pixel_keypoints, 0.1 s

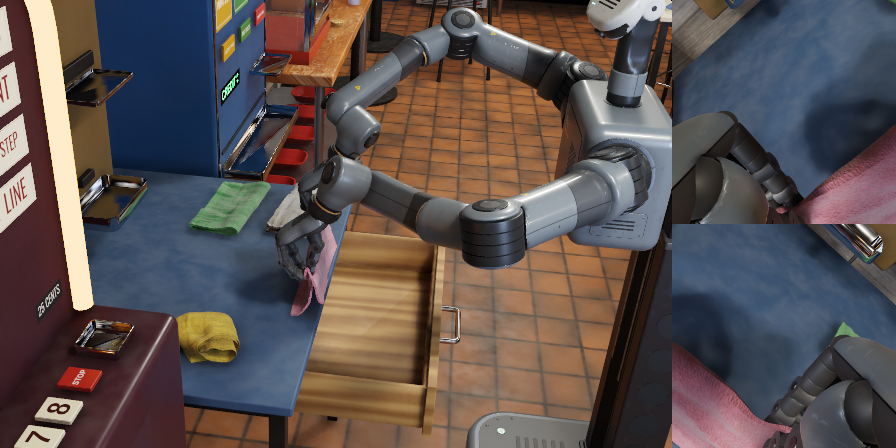R -34 -13 1763, 11 88 46, -98 3 17, 1, tips 16 34 124, 24 52 125, 6 52 125, -13 48 121. L -65 86 1583, 11 88 45, 99 -5 -15, 1, tips 16 -32 123, 24 -49 124, 6 -50 124, -13 -47 121. Base. Camera 1705, 3 -88 -48

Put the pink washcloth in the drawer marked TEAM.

R483423504495497503489499503t506538482i498478490m500488494r500500500 L465494504479574503472575503t504467485i498520489m500509495r500500500 B500500500
